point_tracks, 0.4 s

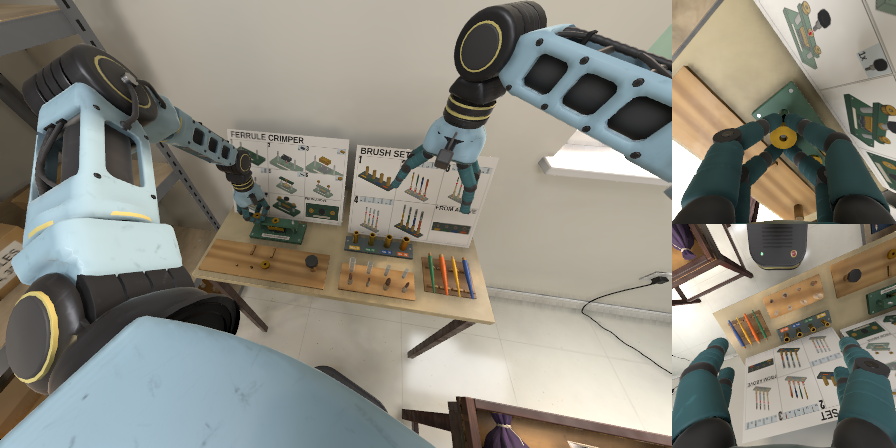R 184 -68 427, 0 62 78, -86 -40 32, 112, tips 19 -66 131, 19 66 131, -19 66 131, -19 -66 131. L -268 -28 761, 0 62 78, 75 -52 41, 2, tips 19 8 131, 19 -10 131, -19 -8 131, -19 7 131. Base. Camera 661, 0 -62 -78
0: (458.4, 126.9, 0.333)
1: (467.5, 199.9, 0.406)
2: (398.5, 175.9, 0.448)
3: (0.019, -0.066, 0.131)
4: (0.019, 0.066, 0.131)
5: (-0.019, 0.066, 0.131)
6: (-0.019, -0.066, 0.131)
10: (244.9, 188.4, 0.667)
11: (258.9, 213.1, 0.765)
12: (253.2, 216.3, 0.756)
13: (0.019, 0.008, 0.131)
14: (0.019, -0.010, 0.131)
15: (-0.019, -0.008, 0.131)
16: (-0.019, 0.007, 0.131)
base: (0.000, 0.000, 0.000)

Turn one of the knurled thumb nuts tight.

0: (458.3, 127.0, 0.333)
1: (467.5, 199.9, 0.406)
2: (398.4, 175.9, 0.448)
10: (244.9, 188.2, 0.667)
11: (259.0, 214.7, 0.760)
12: (253.2, 214.4, 0.761)
13: (0.019, -0.003, 0.126)
14: (0.019, 0.008, 0.123)
15: (-0.019, 0.007, 0.123)
16: (-0.019, -0.007, 0.123)
